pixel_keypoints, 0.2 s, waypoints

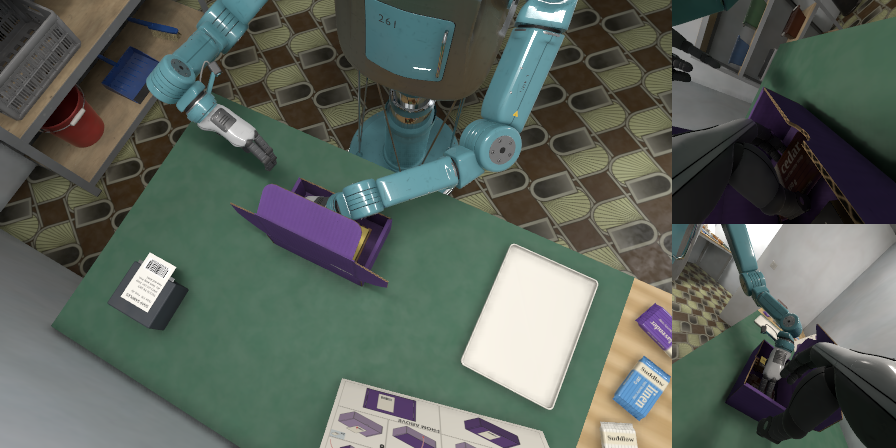R -168 -148 922, 28 44 85, 74 46 -49, 63, tips 16 8 125, 21 86 125, 4 86 125. L -47 9 1027, -7 57 82, 89 41 -21, 59, tips 16 -8 125, 21 -83 125, 4 -83 125. Base. Camera 1847, -8 -31 -95

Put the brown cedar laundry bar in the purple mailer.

R394342499407386500436409497t499498500i500501500m500501500 L481458500491513501468496498t500489499i500508500m500504500 B500500500
